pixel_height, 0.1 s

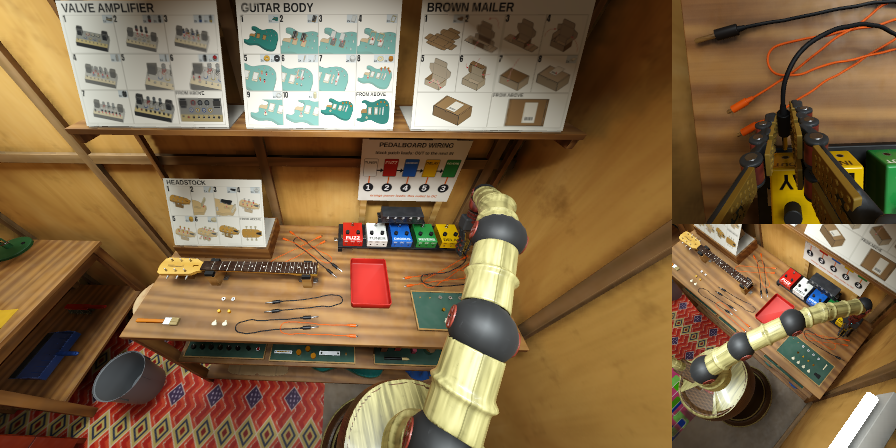R 567 822 645, 0 98 -21, -100 0 3, 12. Base. Camera 901, 0 71 70, 100 0 0

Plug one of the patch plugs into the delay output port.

R463251085510500500488 B500500500
